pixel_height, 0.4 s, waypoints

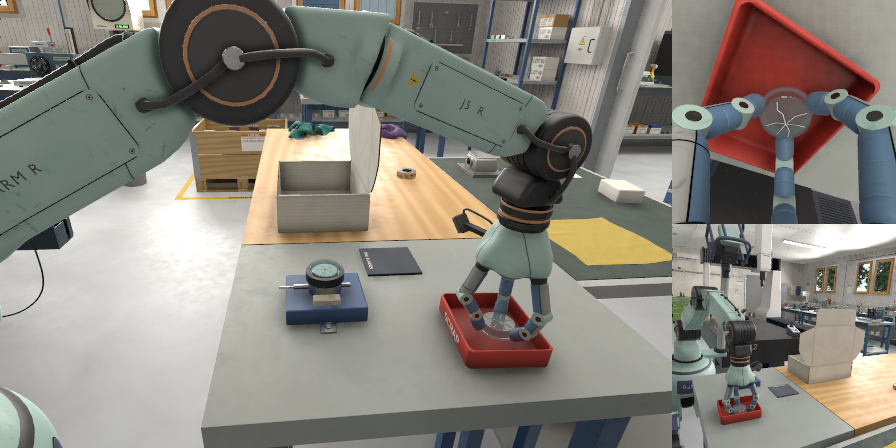R 235 349 454, 0 100 0, 100 0 5, 39, tips 0 -26 146, 25 15 146, -23 14 146. Base. Camera 376, 1 41 91, 100 -2 0

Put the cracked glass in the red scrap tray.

R496324020500500500486t500512495i485491493m515491493 B500500500
